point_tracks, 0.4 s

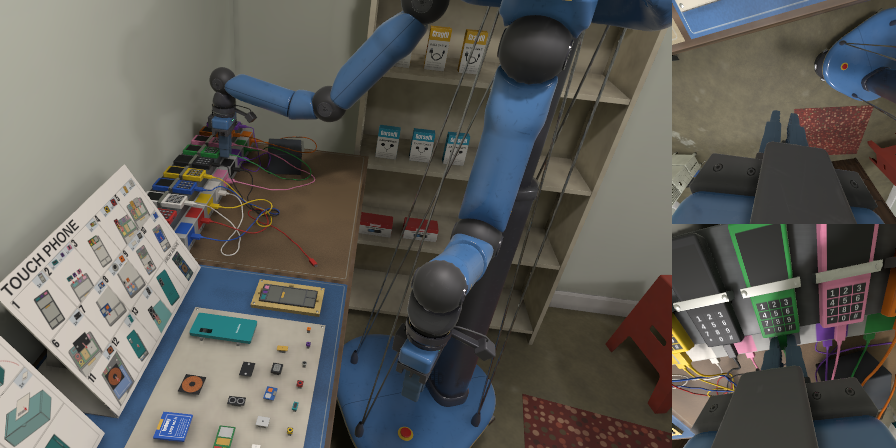R -343 -224 1550, -9 83 55, 11 -54 83, 11. L 130 274 836, -8 83 56, 49 -45 74, 13. Base. Camera 792, 8 -83 -55
0: (223.2, 114.1, 1.484)
1: (223.1, 152.9, 1.538)
2: (226.0, 148.7, 1.563)
10: (425.4, 336.1, 0.769)
11: (416.2, 379.6, 0.848)
12: (408.8, 393.4, 0.824)
base: (0.000, 0.000, 0.000)

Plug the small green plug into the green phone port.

0: (223.4, 113.9, 1.484)
1: (223.2, 153.4, 1.533)
2: (227.0, 147.8, 1.567)
10: (426.2, 336.3, 0.769)
11: (416.8, 379.8, 0.848)
12: (409.4, 393.6, 0.824)
